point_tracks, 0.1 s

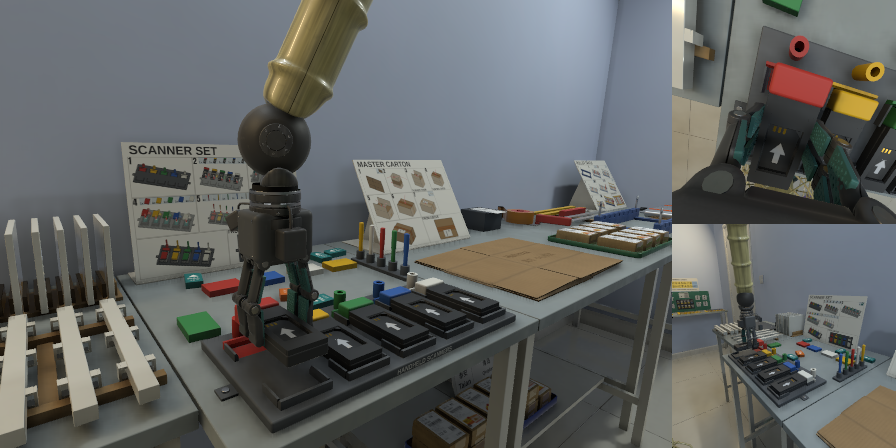R -78 126 517, -2 98 19, 80 -10 59, 57. Base. Camera 297, 2 -98 -19
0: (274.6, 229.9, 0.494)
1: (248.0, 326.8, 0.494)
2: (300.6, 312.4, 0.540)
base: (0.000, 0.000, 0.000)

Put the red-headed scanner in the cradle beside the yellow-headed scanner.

0: (272.6, 241.3, 0.487)
1: (248.6, 338.7, 0.488)
2: (295.3, 325.3, 0.529)
